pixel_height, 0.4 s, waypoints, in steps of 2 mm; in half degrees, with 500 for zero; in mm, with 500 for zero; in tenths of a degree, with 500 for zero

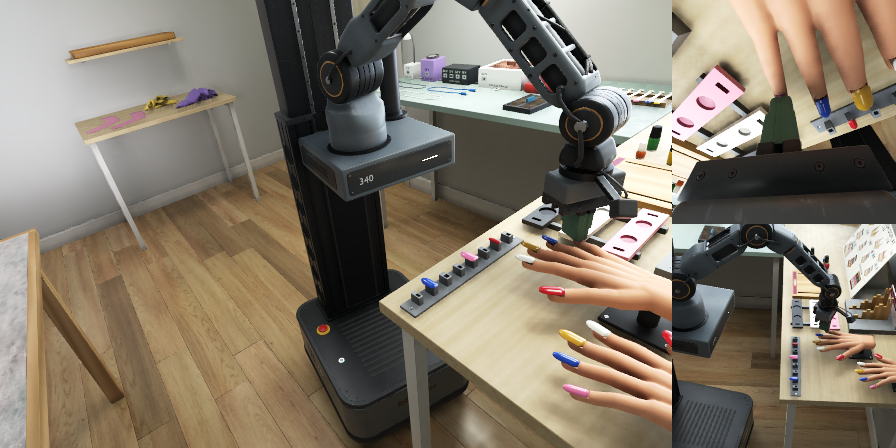R 337 402 554, 1 100 0, -98 1 -17, 0. Base. Camera 1271, -8 51 85, 99 15 0

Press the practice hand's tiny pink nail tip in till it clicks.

R563221443502490501500 B500500500
